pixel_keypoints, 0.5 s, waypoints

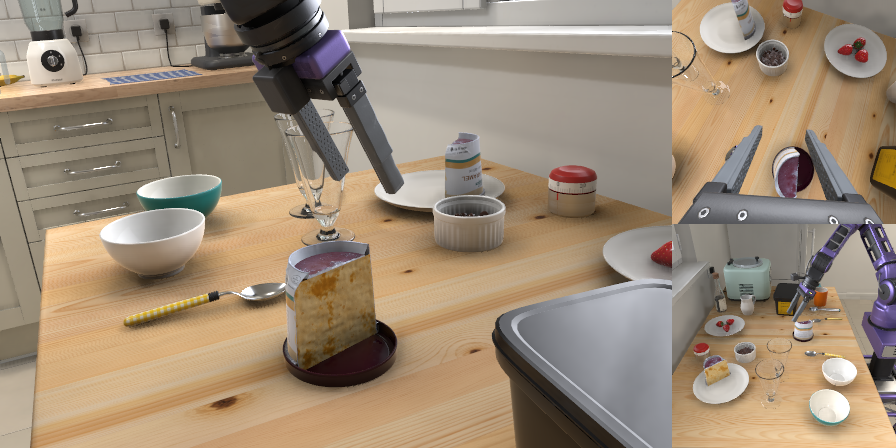R 24 -48 553, 42 69 59, 66 21 -72, 62. Camera 293, -7 -94 -34

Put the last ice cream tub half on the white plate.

R396300387442465403500496387
